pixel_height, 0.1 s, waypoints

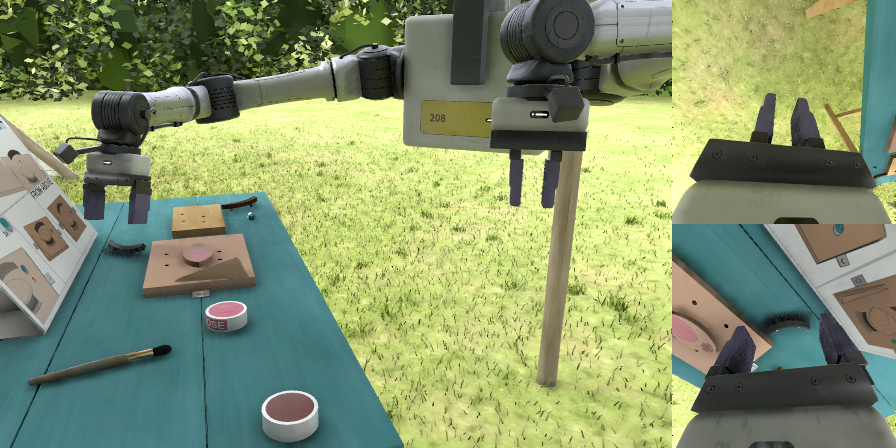R -380 255 913, -9 97 -25, -94 0 33, 80. L 214 150 599, -4 99 -12, -96 0 30, 22. Base. Camera 330, 0 29 96, 100 1 0

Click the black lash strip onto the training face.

R116225055500499500500 L530194179498500501500 B500500500
